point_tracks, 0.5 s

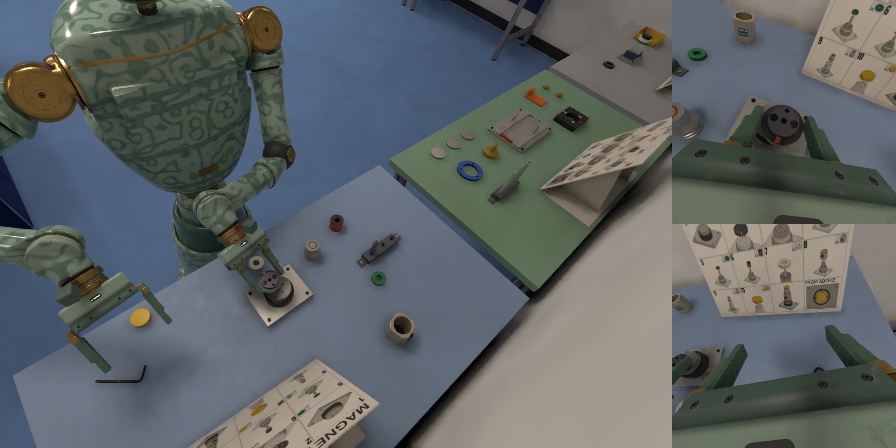R -371 217 639, 54 81 21, -67 57 -48, 110. L -160 133 826, 57 80 20, -66 59 -46, 57. Base. Camera 855, 10 -56 -82
0: (90.9, 290.0, 0.615)
1: (167.1, 315.5, 0.670)
2: (100.7, 366.8, 0.608)
10: (236.7, 238.9, 0.802)
11: (255.8, 289.2, 0.808)
12: (279.9, 267.8, 0.843)
base: (0.000, 0.000, 0.000)

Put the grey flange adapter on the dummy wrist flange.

0: (90.9, 289.9, 0.615)
1: (167.1, 315.4, 0.670)
2: (100.7, 366.7, 0.608)
10: (245.3, 243.4, 0.809)
11: (265.7, 291.8, 0.817)
12: (286.3, 273.2, 0.848)
